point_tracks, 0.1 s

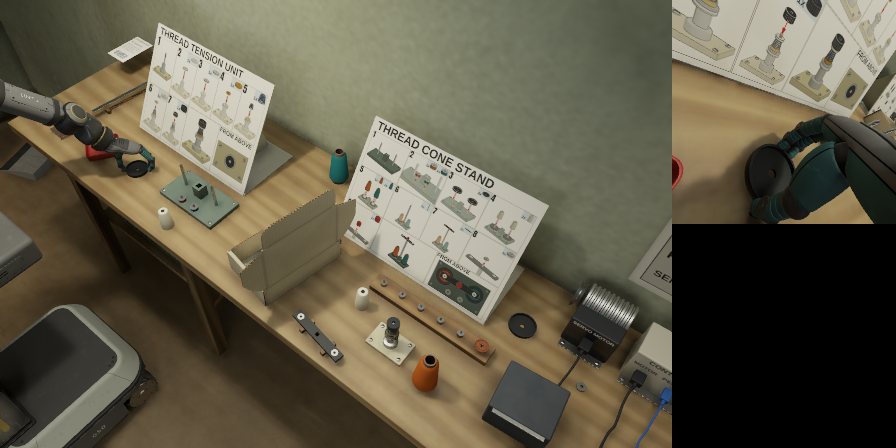R -533 -152 1536, 0 63 78, 99 -8 7, 55, tips 13 5 104, 20 72 105, 5 73 105. Base. Camera 1108, 0 -63 -78
0: (123.1, 132.5, 1.442)
1: (121.6, 167.2, 1.533)
2: (150.2, 165.2, 1.538)
3: (0.013, 0.005, 0.104)
4: (0.020, 0.072, 0.105)
5: (0.005, 0.073, 0.105)
base: (0.000, 0.000, 0.000)

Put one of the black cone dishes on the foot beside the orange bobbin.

0: (123.2, 132.8, 1.443)
1: (124.1, 167.3, 1.534)
2: (147.4, 165.7, 1.539)
3: (0.013, 0.003, 0.104)
4: (0.020, 0.073, 0.105)
5: (0.005, 0.068, 0.105)
